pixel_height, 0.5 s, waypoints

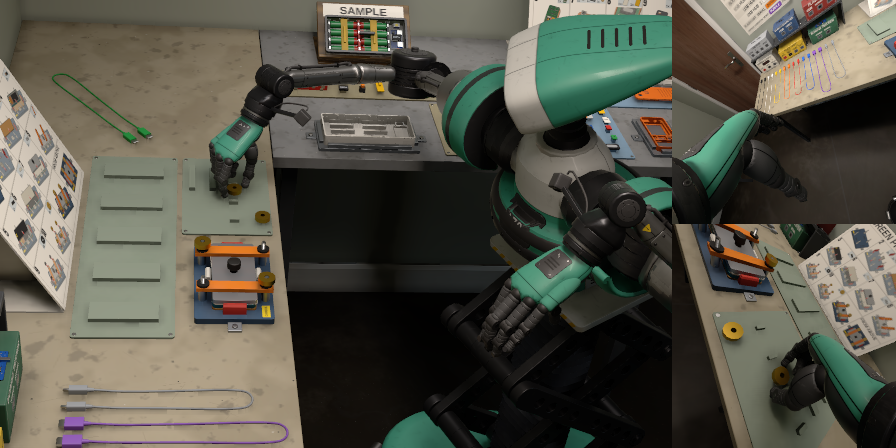R -80 1231 1830, 0 100 1, -70 1 -71, 23, tips 15 20 125, 15 73 126, 7 43 74, -10 40 66, -21 39 59. L 354 989 1181, -1 100 1, 88 0 47, 96, tips 15 12 123, 21 -106 124, 4 -106 125, -13 -107 122, -28 -104 102. Base. Camera 1247, 6 58 81, 100 -10 0

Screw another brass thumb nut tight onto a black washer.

R234186015500500500477t500509500i500491500m500500500r500501500l500500500 L520326258
